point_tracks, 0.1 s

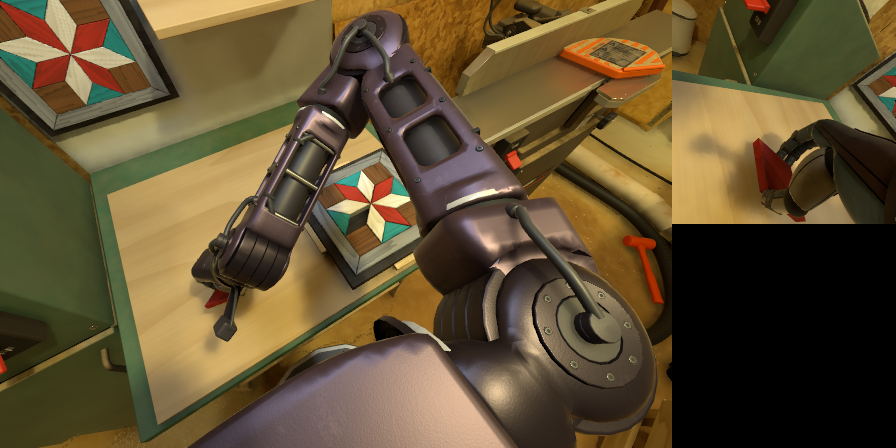R -185 107 467, 0 52 85, -93 -31 19, 33, tips 13 15 104, 20 60 105, 5 60 105, -8 34 48, -18 34 44. Base. Head -32 58. Camera 523, 0 -53 -85
0: (196.5, 256.2, 0.365)
1: (240.1, 291.2, 0.462)
2: (213.8, 280.2, 0.472)
3: (0.013, 0.015, 0.104)
4: (0.020, 0.060, 0.105)
5: (0.005, 0.060, 0.105)
6: (-0.008, 0.034, 0.048)
7: (-0.018, 0.034, 0.044)
base: (0.000, 0.000, 0.000)
head: (-0.557, 1.014)

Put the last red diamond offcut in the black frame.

0: (218.9, 229.4, 0.380)
1: (253.0, 267.2, 0.479)
2: (234.2, 260.2, 0.486)
3: (0.014, 0.032, 0.100)
4: (0.019, 0.052, 0.103)
5: (0.005, 0.051, 0.102)
6: (-0.008, 0.035, 0.047)
7: (-0.018, 0.035, 0.043)
